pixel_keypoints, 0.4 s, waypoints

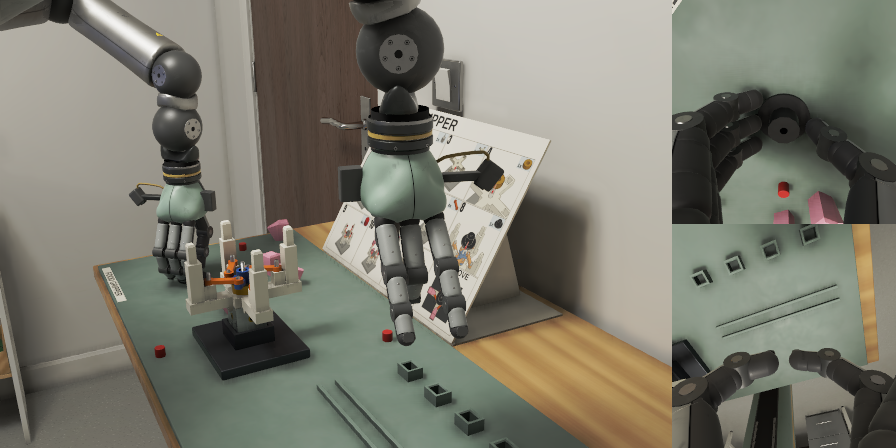R 63 69 715, 3 95 32, 18 31 -93, 8, tips 0 -13 129, 23 103 129, 0 12 131, -23 101 130. L -241 69 1216, 3 95 32, 34 -31 89, 38, tips 0 28 145, 23 -26 146, 0 -27 147, -23 -26 146. Base. Camera 479, -4 -95 -32

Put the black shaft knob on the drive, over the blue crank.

R563426500559594503568612497t500500500i500500500m500500500r500502499 L349457500362553495348568505t500494500i500505500m500507500r500505500 B500500500
